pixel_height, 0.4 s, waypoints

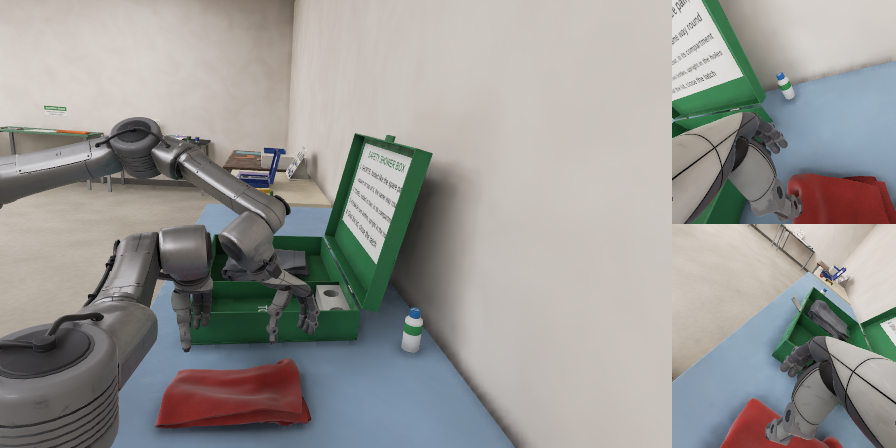R -262 444 714, 1 100 -7, -18 7 98, 74, tips 11 5 134, 25 96 135, 7 96 135, -11 97 132. L -55 443 742, 4 99 -14, -72 -8 -69, 74, tips 11 -6 134, 25 -96 135, 7 -96 135, -11 -96 132. Base. Camera 557, 2 26 96, 100 -8 0

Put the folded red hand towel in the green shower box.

R192335104500500500499t500501500i500500500m500500500r500500500 L287333106503443508499t500500500m500500500r500500500
